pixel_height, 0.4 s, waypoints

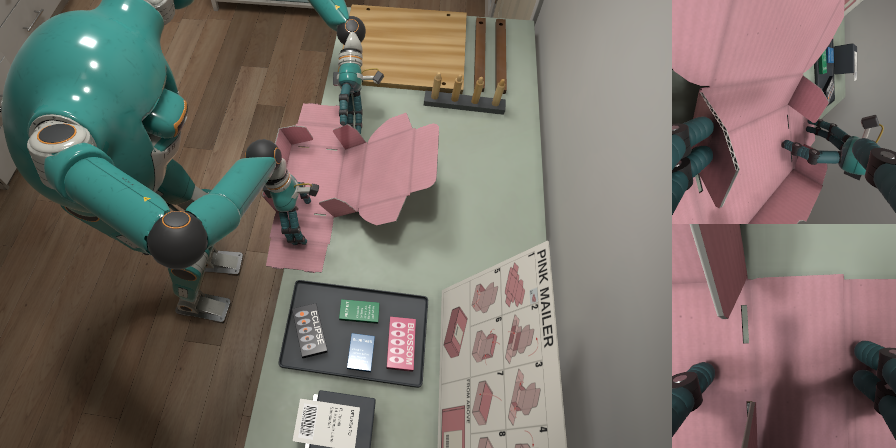R -114 1074 651, 26 96 -6, -14 -3 -99, 101, tips 0 -60 146, 12 58 147, -12 59 146. L 1 987 867, -4 47 -88, -21 -87 -45, 101, tips 0 59 146, 12 -58 147, -12 -60 146. Base. Camera 1095, -3 86 51, 100 3 0

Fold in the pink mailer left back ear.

R302221010501500501485t500507501i500500500m500483502 L350149088501500512499t500500500i500501500m500503501 B500500500
